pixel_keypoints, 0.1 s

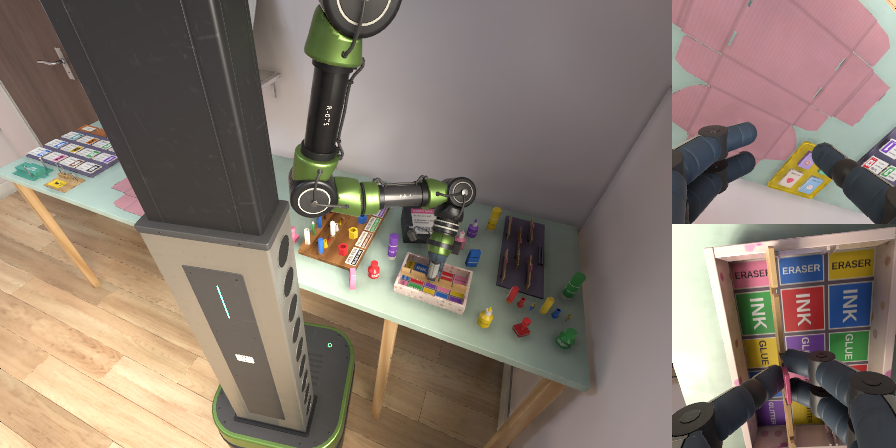R 257 138 934, 1 77 64, 41 -59 70, 0, tips 0 -6 144, 12 7 146, -12 7 146. L -540 -326 1134, -17 57 80, -98 -6 -17, 39, tips 0 29 145, 12 -27 146, -12 -27 146. Base. Camera 792, -1 -74 -67

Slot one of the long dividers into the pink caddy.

R603526501t500527483i500476486m500474485 L325300500321347499345350501t500500500i500500500m500500500 B500500500
